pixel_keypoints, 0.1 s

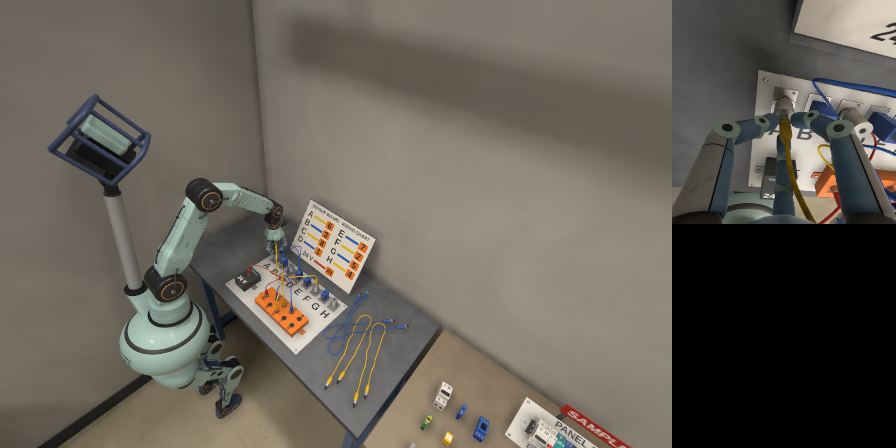R -307 129 1562, -6 79 61, 49 56 -67, 18, tips 0 -16 145, 15 8 146, -15 8 146. Base. Camera 1191, 7 -77 -64

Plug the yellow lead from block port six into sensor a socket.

R438506494437529498440538491t500495500i503502500m496503500 B500500500
